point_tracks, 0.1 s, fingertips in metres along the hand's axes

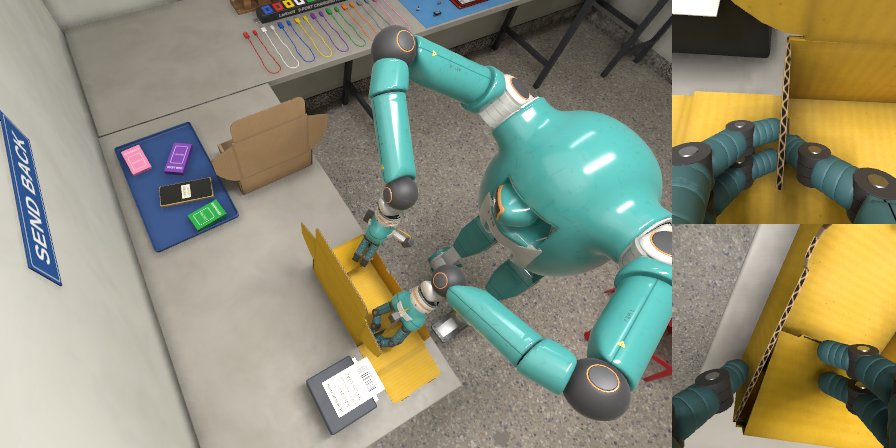R 80 69 981, -24 57 79, -50 62 -60, 46, tips 0 -32 145, 12 30 146, -12 31 146. L 96 267 922, -60 62 50, -49 -78 39, 0, tips 0 5 143, 12 -9 146, -12 -9 145. Base. Camera 956, 5 -48 -88
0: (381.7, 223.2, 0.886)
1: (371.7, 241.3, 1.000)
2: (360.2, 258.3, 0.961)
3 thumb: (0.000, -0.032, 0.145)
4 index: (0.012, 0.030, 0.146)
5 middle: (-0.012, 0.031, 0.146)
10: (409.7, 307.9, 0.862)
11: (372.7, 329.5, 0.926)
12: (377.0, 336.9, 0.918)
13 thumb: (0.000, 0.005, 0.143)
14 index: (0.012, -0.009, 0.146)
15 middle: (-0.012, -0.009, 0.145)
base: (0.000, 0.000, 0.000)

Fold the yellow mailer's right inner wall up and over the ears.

0: (375.5, 230.5, 0.882)
1: (369.7, 243.5, 1.000)
2: (359.1, 258.4, 0.975)
3 thumb: (0.000, -0.024, 0.144)
4 index: (0.012, 0.025, 0.146)
5 middle: (-0.012, 0.024, 0.146)
10: (408.0, 311.4, 0.877)
11: (372.5, 332.2, 0.943)
12: (376.9, 339.7, 0.935)
13 thumb: (0.000, -0.017, 0.131)
14 index: (0.012, 0.012, 0.136)
15 middle: (-0.012, 0.011, 0.137)
